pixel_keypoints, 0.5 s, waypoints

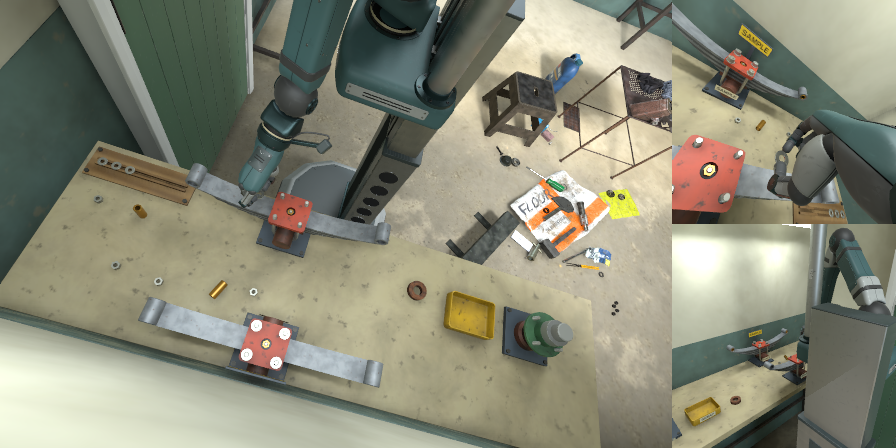R -168 -63 728, -21 36 91, -58 70 -41, 9, tips 17 30 107, 18 63 108, 6 45 63. Base. Camera 866, 21 -36 -91

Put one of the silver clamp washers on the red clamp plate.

R465457558462486547457496552t500504498i501493497m500500500 B500500500
